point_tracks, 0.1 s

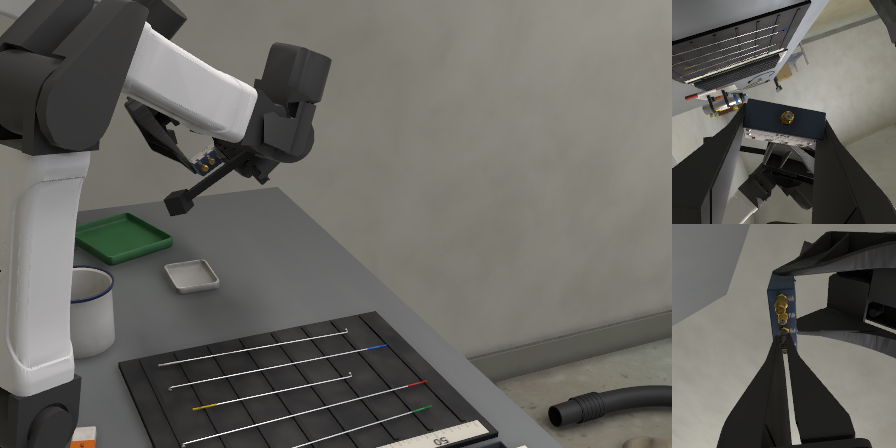R -142 -86 1075, -32 -13 94, -65 -69 -31, 5. L -172 -94 1136, 63 68 -37, 77 -61 20, 54. Camera 536, 5 -92 -40
0: (243.7, 160.3, 0.963)
1: (230.0, 161.9, 1.079)
2: (216.2, 147.4, 1.071)
10: (156.8, 96.6, 1.181)
11: (228.7, 136.2, 1.143)
12: (184.2, 169.2, 1.129)

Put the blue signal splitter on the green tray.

0: (244.6, 160.1, 0.963)
1: (227.3, 161.6, 1.078)
2: (220.4, 147.4, 1.073)
10: (156.8, 96.5, 1.181)
11: (225.7, 138.6, 1.143)
12: (187.2, 167.0, 1.130)
